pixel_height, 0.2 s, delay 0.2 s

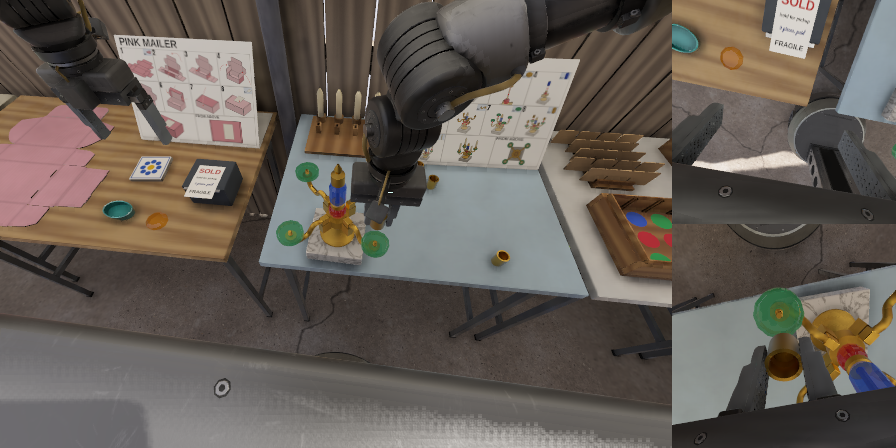R 80 420 285, 0 100 1, -100 0 9, 29. L -366 321 402, 0 100 0, 99 0 -12, 110. Base. Camera 635, 0 84 54, 100 0 0

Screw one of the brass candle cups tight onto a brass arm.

R377223208500500500471 L131133314 B500500500
